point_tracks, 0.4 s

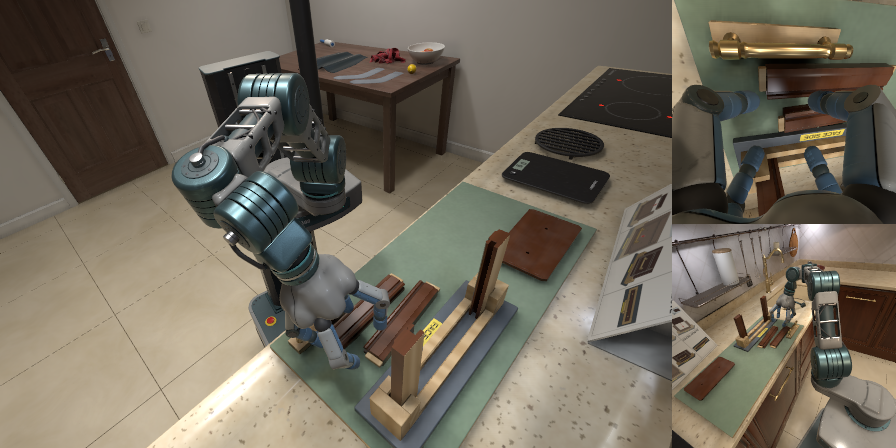R 20 167 549, 42 69 59, 91 -35 -22, 78, tips 0 -48 157, 48 0 157, 0 49 157, -48 0 157. Base. Camera 1500, -9 -77 -63
0: (312.9, 284.7, 0.478)
1: (319.4, 338.3, 0.560)
2: (376.9, 320.4, 0.538)
3: (0.000, -0.048, 0.157)
4: (0.048, 0.000, 0.157)
5: (0.000, 0.049, 0.157)
6: (-0.048, 0.000, 0.157)
base: (0.000, 0.000, 0.000)

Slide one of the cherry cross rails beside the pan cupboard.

0: (315.6, 295.2, 0.494)
1: (321.6, 345.1, 0.577)
2: (377.3, 328.2, 0.555)
5: (0.000, 0.050, 0.157)
